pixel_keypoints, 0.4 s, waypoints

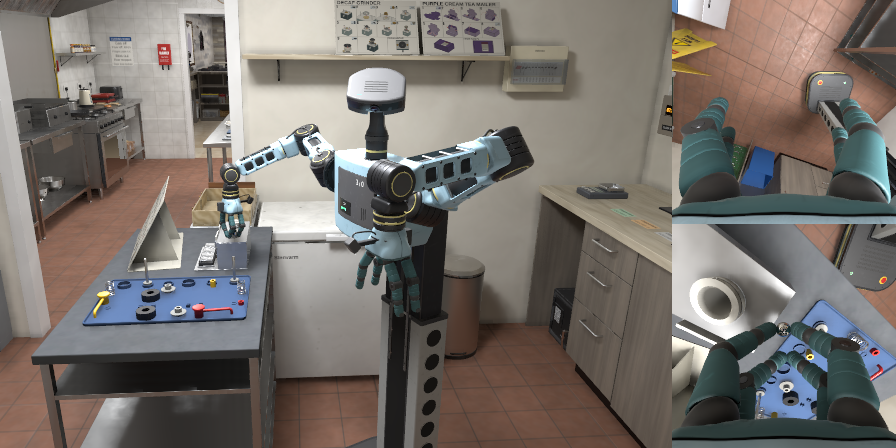R -378 33 2022, -2 96 29, 65 23 -72, 13, tips 19 -15 130, 19 14 131, -19 10 131, -19 -4 130. L 96 132 1054, -1 95 31, -50 -27 82, 112, tips 19 66 131, 19 -66 131, -19 -66 131, -19 66 131. Base. Camera 820, 1 -95 -31

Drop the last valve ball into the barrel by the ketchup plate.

R393444559393488557395489562t500501500i500497499m500499499r500501499 L551513500530583500570622500 B500500500
